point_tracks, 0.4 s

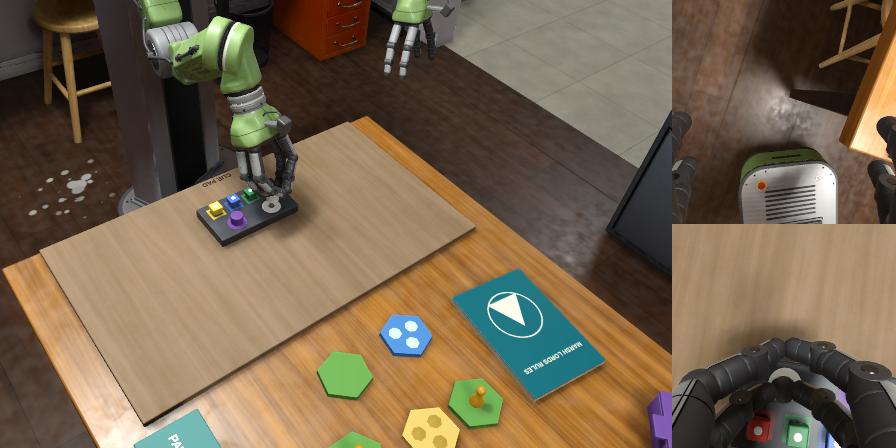R -103 -65 1094, 26 85 45, -67 50 -55, 0, tips 18 -5 146, 18 8 146, -18 11 148, -18 -14 147. L 167 -362 1398, 1 85 53, -52 46 -72, 126, tips 18 74 147, 18 -74 147, -18 -74 147, -18 74 147. Camera 832, 7 -70 -71
0: (254.3, 122.8, 1.040)
1: (280.4, 183.5, 1.100)
2: (272.2, 188.9, 1.089)
3: (0.018, -0.005, 0.146)
4: (0.018, 0.008, 0.146)
5: (-0.018, 0.011, 0.148)
6: (-0.018, -0.014, 0.147)
10: (412.4, 5.9, 1.335)
11: (394.7, 70.4, 1.346)
12: (423.3, 52.6, 1.451)
13: (0.018, 0.074, 0.147)
14: (0.018, -0.074, 0.147)
15: (-0.018, -0.074, 0.147)
16: (-0.018, 0.074, 0.147)

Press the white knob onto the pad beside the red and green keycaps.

0: (253.7, 125.0, 1.043)
1: (279.5, 185.5, 1.103)
2: (271.2, 190.8, 1.092)
3: (0.018, -0.002, 0.145)
4: (0.018, 0.004, 0.144)
5: (-0.018, 0.003, 0.144)
6: (-0.018, -0.006, 0.144)
10: (412.3, 5.9, 1.334)
11: (394.7, 70.4, 1.346)
12: (423.3, 52.6, 1.451)
